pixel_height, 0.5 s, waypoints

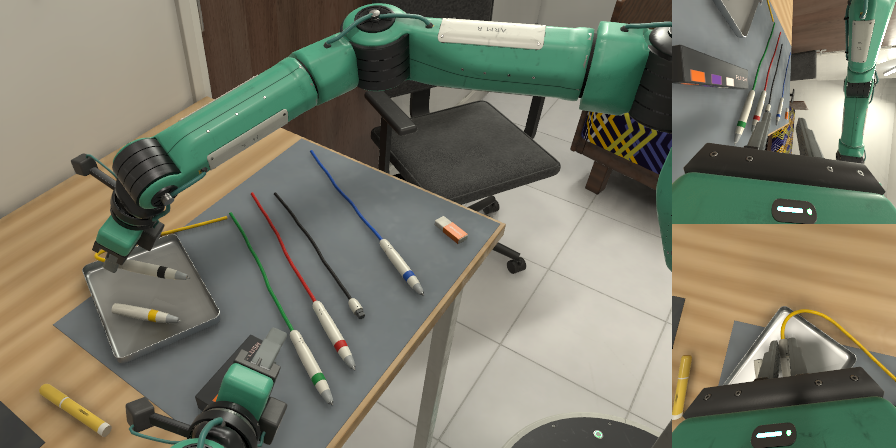R -343 674 652, -46 88 11, 24 0 97, 14. L -82 607 429, 23 29 93, 32 -92 21, 38. Camera 737, 0 68 73, 100 0 0

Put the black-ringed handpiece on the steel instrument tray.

R117265047500499500486 L270352130
